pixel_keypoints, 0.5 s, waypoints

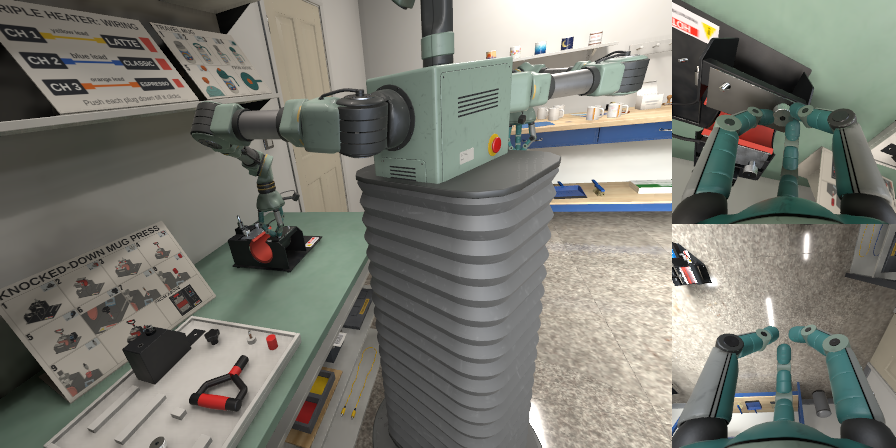R 662 -273 1139, 15 92 37, -57 -23 79, 14, tips 0 -15 147, 13 8 146, -13 7 146. L -206 27 1100, 15 92 37, 54 24 -80, 17, tips 0 16 145, 8 -16 144, -15 4 143. Base. Camera 1372, -15 -91 -38

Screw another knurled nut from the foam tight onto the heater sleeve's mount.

R682335500686387496673386504t500500500i500501500m500501500 L433461500442510506440508495t499483491i491533485m525485490 B500500500
